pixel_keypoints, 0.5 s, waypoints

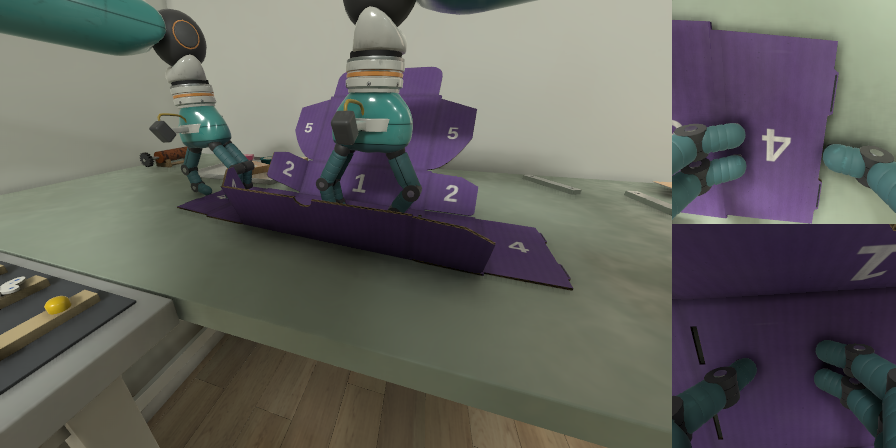R 39 -9 338, -1 90 43, -91 -18 36, 42, tips 0 -29 144, 12 31 146, -12 30 146. L -206 -51 463, 9 92 39, -91 -8 40, 50, tips 0 34 130, 12 -33 132, -12 -33 132. Base. Head 13 25. Camera 953, 0 -91 -42

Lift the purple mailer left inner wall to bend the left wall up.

R534353509554504503505490509t500495501i500501501m500502500 L368342485374450486403451485t500500501i500500500m500501500 B500500500
